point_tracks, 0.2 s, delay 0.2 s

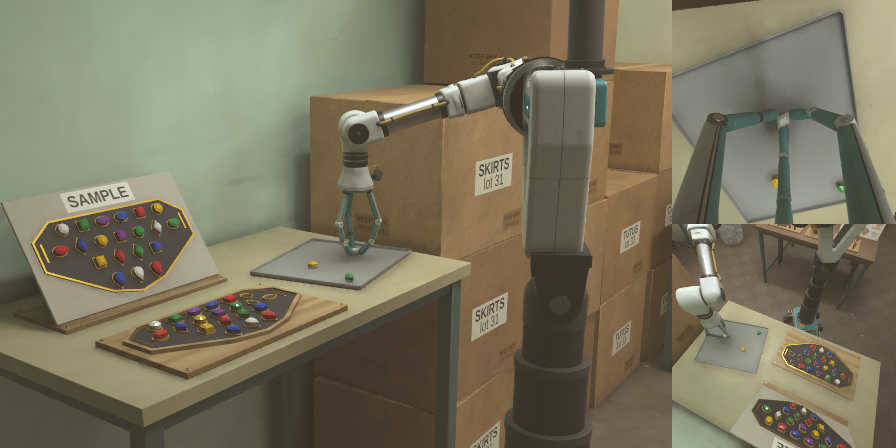R 46 61 2091, 0 97 23, 30 22 -93, 16, tips 0 -15 199, 11 7 199, -13 7 199. Base. Camera 569, 0 -97 -23
0: (354.3, 199.3, 2.064)
1: (351.7, 246.6, 2.108)
2: (356.5, 250.3, 2.075)
3: (0.000, -0.015, 0.199)
4: (0.011, 0.007, 0.199)
5: (-0.013, 0.007, 0.199)
base: (0.000, 0.000, 0.000)

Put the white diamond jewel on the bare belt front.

0: (338.5, 189.6, 1.987)
1: (337.8, 239.7, 2.024)
2: (338.7, 242.0, 2.004)
3: (0.000, -0.009, 0.198)
4: (0.006, 0.003, 0.198)
5: (-0.007, 0.003, 0.197)
